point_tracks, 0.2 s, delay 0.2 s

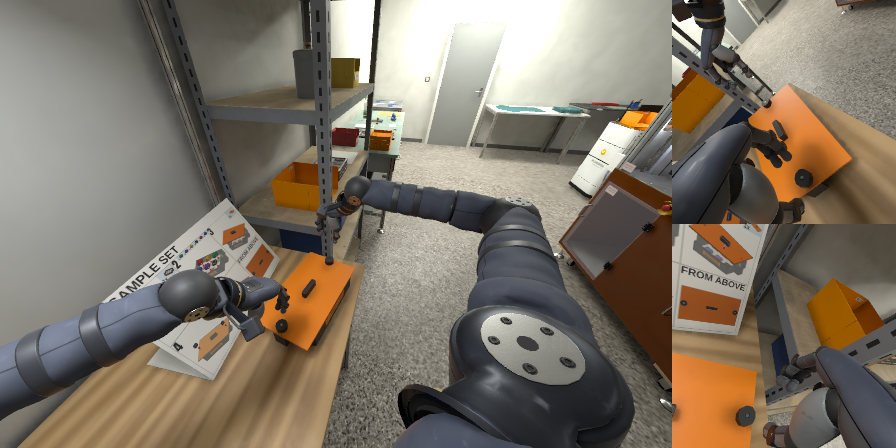R -23 35 722, 0 81 59, -65 -45 61, 44, tips 15 17 124, 24 76 126, 6 77 126, -10 41 66, -21 40 59. L -146 211 507, 0 80 59, -51 51 -69, 44, tips 15 -17 124, 23 -77 125, 6 -77 125, -10 -41 66, -22 -39 58. Base. Head -41 36. Camera 637, 0 -81 -59
0: (327.1, 201.8, 0.651)
1: (334.4, 238.9, 0.702)
2: (321.8, 229.4, 0.741)
3: (0.015, 0.017, 0.124)
4: (0.024, 0.076, 0.126)
5: (0.006, 0.077, 0.126)
6: (-0.010, 0.041, 0.066)
7: (-0.021, 0.040, 0.059)
10: (259.9, 282.0, 0.435)
11: (259.8, 328.2, 0.485)
12: (280.0, 305.5, 0.529)
13: (0.015, -0.017, 0.124)
14: (0.023, -0.077, 0.125)
15: (0.006, -0.077, 0.125)
16: (-0.010, -0.041, 0.066)
17: (-0.022, -0.039, 0.058)
base: (0.000, 0.000, 0.000)
head: (-0.707, 0.630)

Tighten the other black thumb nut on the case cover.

0: (327.1, 201.9, 0.651)
1: (334.4, 238.9, 0.702)
2: (321.8, 229.4, 0.742)
4: (0.023, 0.076, 0.126)
5: (0.006, 0.077, 0.125)
7: (-0.021, 0.040, 0.060)
10: (256.7, 279.7, 0.419)
11: (258.4, 328.7, 0.467)
12: (277.3, 304.1, 0.514)
13: (0.014, -0.018, 0.124)
14: (0.024, -0.077, 0.125)
17: (-0.021, -0.039, 0.059)
